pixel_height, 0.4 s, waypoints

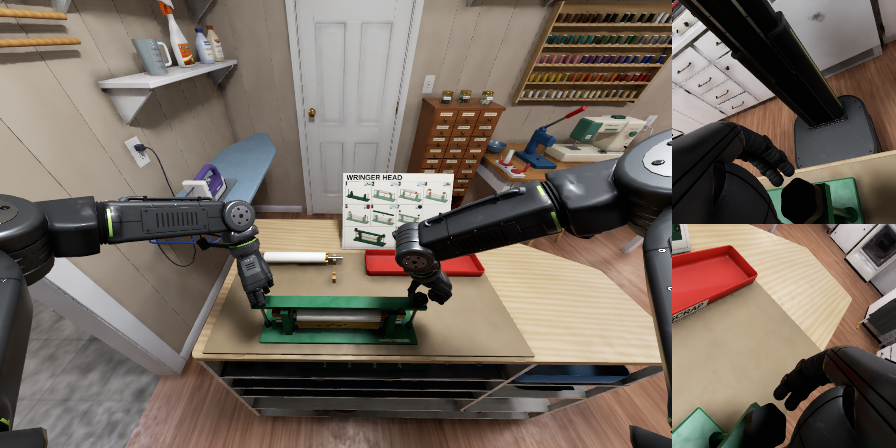R 213 487 306, -15 99 -1, 99 15 8, 43, tips 13 11 105, 20 66 105, 5 66 106, -8 34 55, -18 33 50. L -198 487 311, -7 99 13, -47 -15 87, 43, tips 13 -11 105, 20 -66 105, 5 -66 105, -8 -34 56, -18 -33 50. Base. Camera 669, 0 65 76, 100 0 0

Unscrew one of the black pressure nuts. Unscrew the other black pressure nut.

R421297167500508500487t500506500i500492500m500492500r499500500l500500500 L256296167500498500487t500494500i500508500m500508500r500500499l501500500 B500500500
